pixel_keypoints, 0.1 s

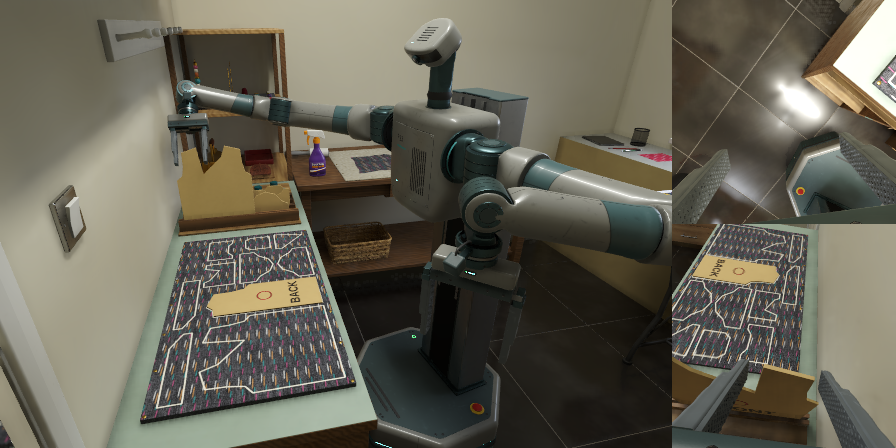R -487 -213 1392, 15 95 -26, -98 10 -18, 82. L 224 204 733, 1 90 44, -85 -23 48, 128. Base. Camera 679, -1 -90 -44

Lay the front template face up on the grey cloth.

R353357501365404498345405503 L634585500586649500668693500 B500500500
